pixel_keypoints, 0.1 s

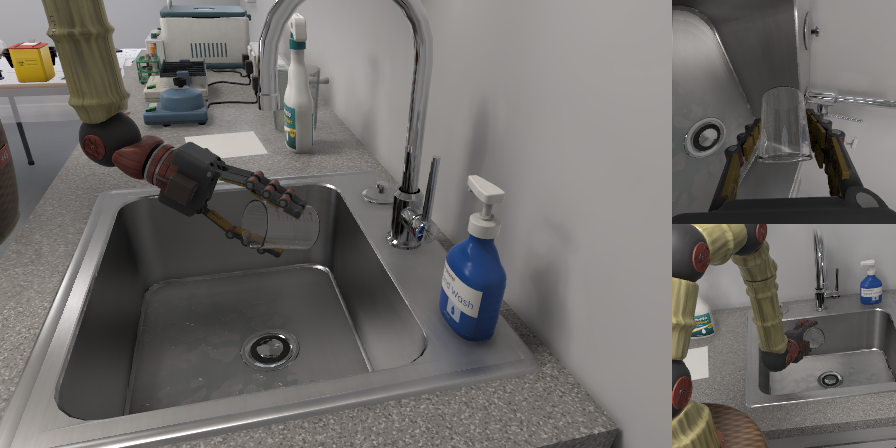R -82 4 694, 89 46 5, 44 -79 -43, 67. Camera 524, 2 -88 -48

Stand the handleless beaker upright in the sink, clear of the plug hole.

R376443500432539492460470525
